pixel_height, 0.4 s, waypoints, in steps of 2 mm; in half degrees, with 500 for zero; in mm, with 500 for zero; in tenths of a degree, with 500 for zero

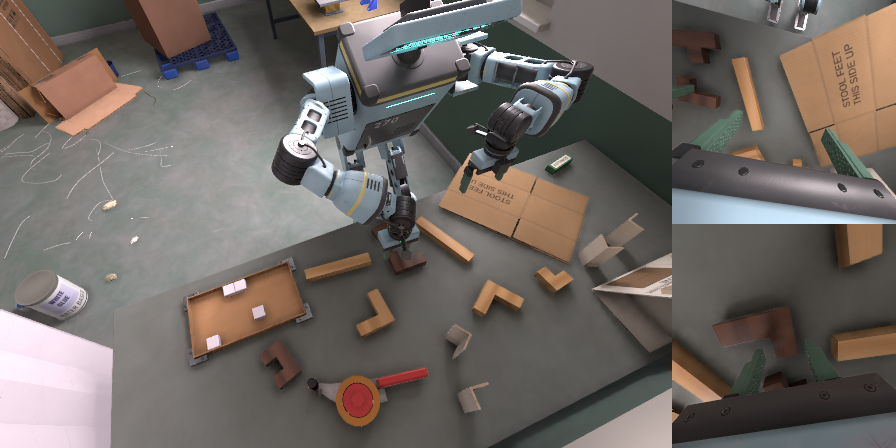R 131 880 483, 0 100 -1, -95 0 -33, 54. L 378 709 614, 0 100 0, 93 0 36, 110. Base. Camera 1731, -5 82 56, 100 6 0

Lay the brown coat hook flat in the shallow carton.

R393255417501499500492 L480181511
